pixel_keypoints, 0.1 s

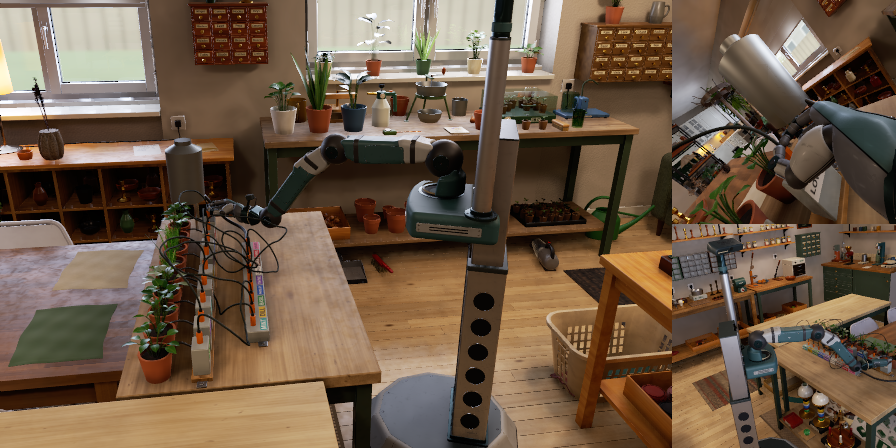R -458 -48 2133, -95 17 -27, -32 -40 86, 0, tips 22 36 106, 20 52 109, 6 45 63. Base. Camera 909, 1 -92 -39

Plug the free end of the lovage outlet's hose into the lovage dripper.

R403477503371488503370485503t498513493i502488492m500500499 B500500500
